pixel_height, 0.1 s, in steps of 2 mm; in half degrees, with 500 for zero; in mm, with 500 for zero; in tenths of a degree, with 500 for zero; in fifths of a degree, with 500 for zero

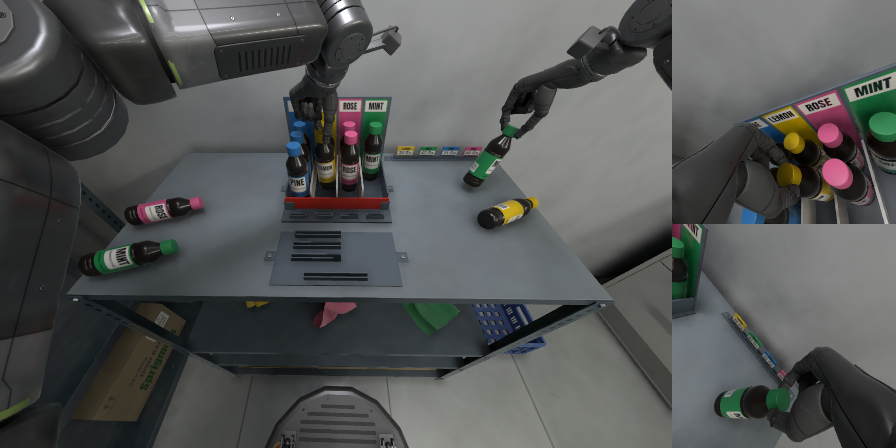R 396 232 498, 0 100 0, -31 0 95, 13, tips 16 26 124, 15 64 126, 7 45 62, -10 43 56, -22 42 51. L -33 233 480, -1 100 1, 44 2 -90, 13, tips 16 -27 124, 16 -64 126, 6 -45 63, -10 -43 55, -22 -41 51. Base. Head 2 40. Camera 1289, 0 74 67, 100 1 0

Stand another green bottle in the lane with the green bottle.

R512127529500500500487t502518495i503482494m500500500r500500500l500500500 L321132529500500500487t502483496i502517495m500500500r500500500l501501500
